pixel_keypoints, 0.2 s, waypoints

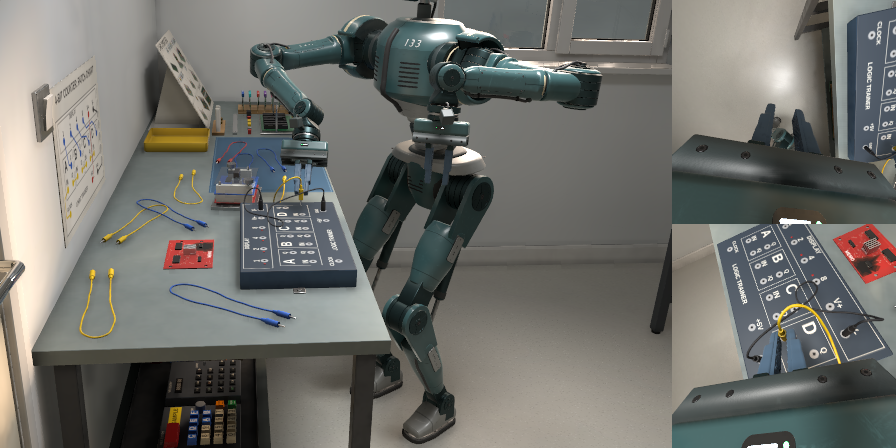R -81 -82 1677, -6 92 -40, -100 -5 4, 10. L 212 -96 1493, -7 98 20, -96 -12 26, 26. Base. Camera 628, 4 -93 -36

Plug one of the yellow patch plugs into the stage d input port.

R469384495469450495461449495 L605345500586429501611432500 B500500500
